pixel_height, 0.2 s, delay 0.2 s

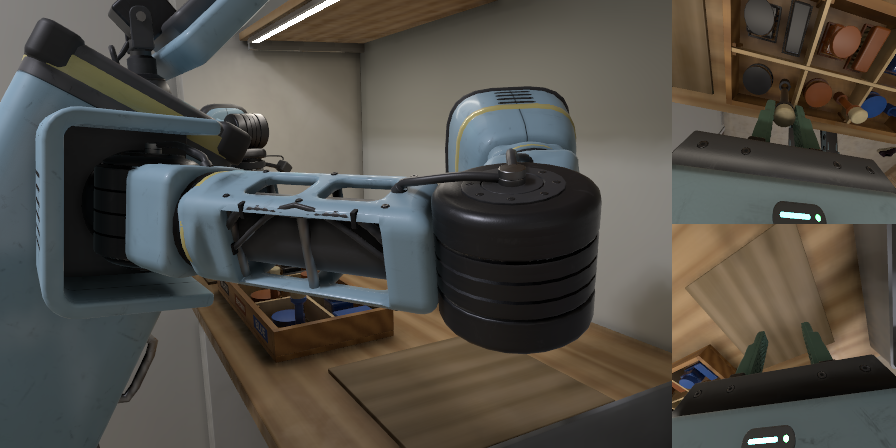R 180 218 606, 0 100 0, 19 0 -98, 48. L -178 221 1021, -1 100 0, 42 0 -91, 26. Base. Camera 358, -1 19 98, 100 4 0

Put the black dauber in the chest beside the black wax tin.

R489296140 L251243121500500500494 B500500500
